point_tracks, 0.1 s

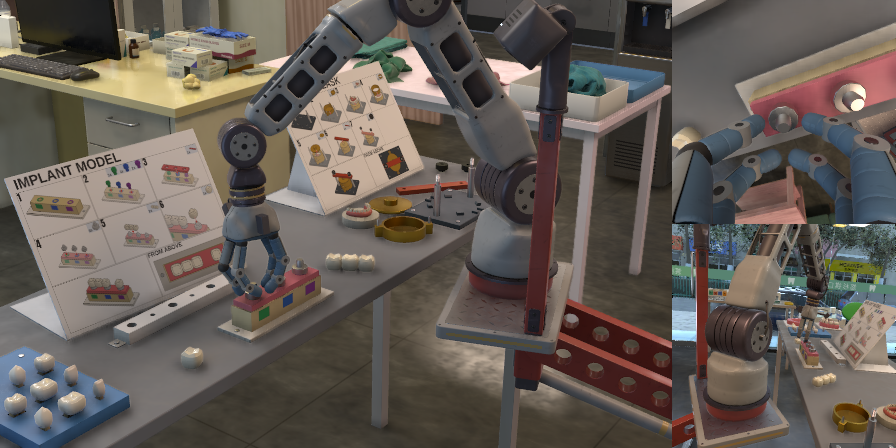R -134 107 1732, 9 96 26, 83 -22 52, 33, tips 18 -25 147, 18 25 146, -18 11 143, -18 -11 143. Base. Camera 826, 0 -93 -37
0: (249.2, 218.0, 1.701)
1: (243.2, 289.2, 1.718)
2: (270.1, 281.5, 1.746)
3: (0.018, -0.025, 0.147)
4: (0.018, 0.025, 0.146)
5: (-0.018, 0.011, 0.143)
6: (-0.018, -0.011, 0.143)
base: (0.000, 0.000, 0.000)

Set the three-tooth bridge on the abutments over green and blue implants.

0: (249.2, 209.0, 1.695)
1: (242.7, 280.7, 1.712)
2: (270.9, 272.6, 1.742)
3: (0.019, -0.025, 0.147)
4: (0.018, 0.026, 0.146)
5: (-0.018, 0.023, 0.145)
6: (-0.018, -0.023, 0.145)
